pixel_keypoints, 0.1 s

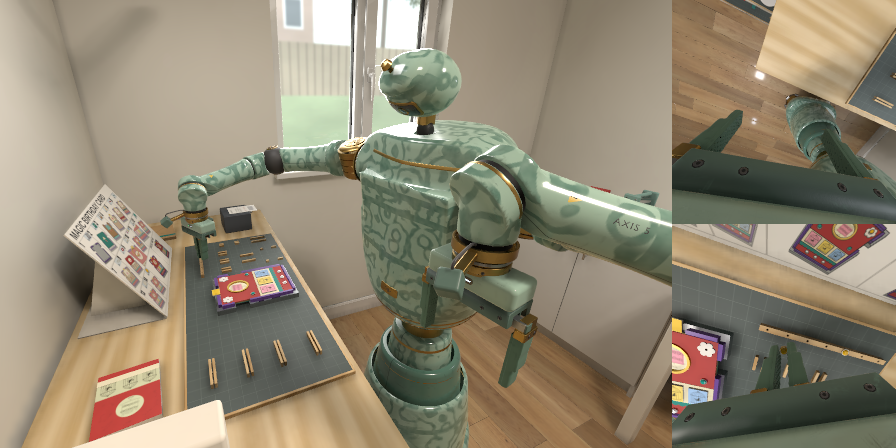R -420 97 1019, -2 92 39, -81 -24 54, 11. L 166 155 422, 0 92 39, -56 -33 76, 110. Base. Camera 555, 1 -92 -39

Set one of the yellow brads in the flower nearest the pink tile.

R366500458375555462370552458 L642556500 B500500500
